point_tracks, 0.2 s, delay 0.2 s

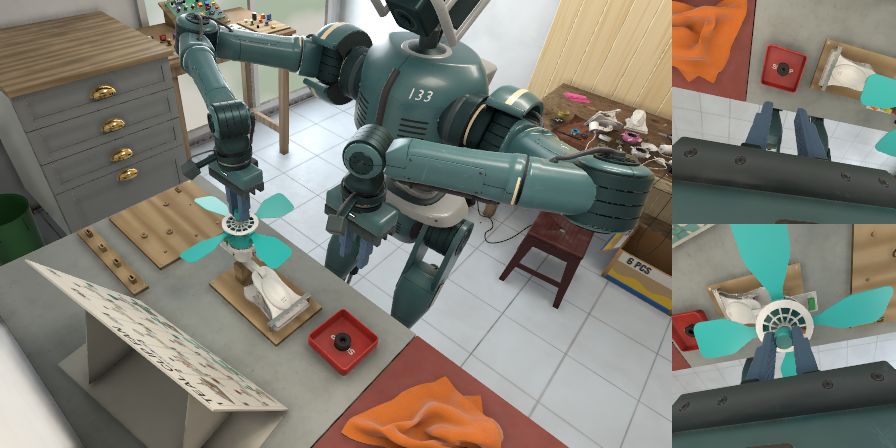R -199 -26 902, -7 75 66, -74 -48 47, 21. L 32 53 755, -7 74 67, -74 -49 46, 28. Base. Camera 1615, 7 -74 -67
0: (233.3, 161.4, 0.823)
1: (244.9, 215.1, 0.893)
2: (232.1, 205.8, 0.912)
10: (361.1, 199.6, 0.674)
11: (343.0, 246.5, 0.766)
12: (364.1, 261.0, 0.744)
base: (0.000, 0.000, 0.000)

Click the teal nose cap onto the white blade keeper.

0: (233.7, 166.9, 0.831)
1: (241.9, 217.2, 0.906)
2: (235.7, 212.7, 0.915)
10: (361.1, 199.6, 0.674)
11: (342.9, 246.5, 0.765)
12: (364.1, 261.0, 0.743)
